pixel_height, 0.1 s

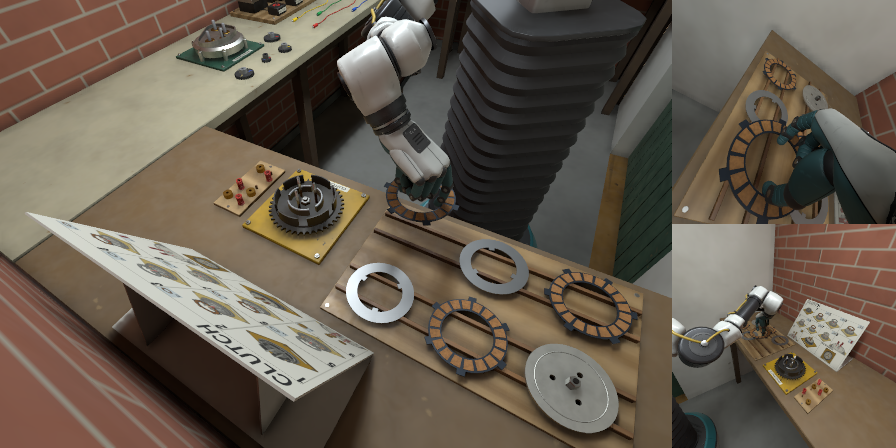R 120 435 429, 0 100 0, 77 0 -64, 27, tips 18 15 125, 23 80 126, 6 35 76, -9 33 67, -20 32 67. Base. Camera 558, -4 76 65, 100 6 0

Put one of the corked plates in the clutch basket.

R413192123500521500529t499481499i502518498r500500501l501500499 B500500500
